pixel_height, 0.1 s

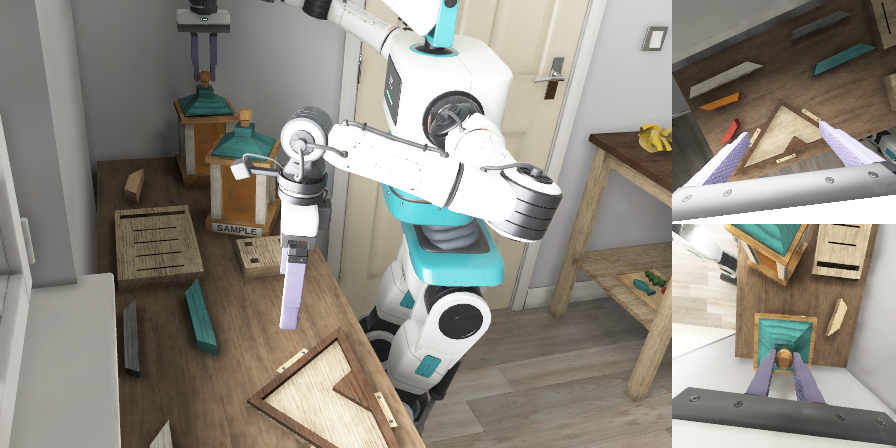R -306 531 1671, 0 100 0, -96 0 -26, 30. L -27 581 800, -6 100 0, -7 0 100, 128. Base. Camera 816, 4 49 87, 100 -8 0

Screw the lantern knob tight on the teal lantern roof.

R204075285500552500470 L288291235 B500500500
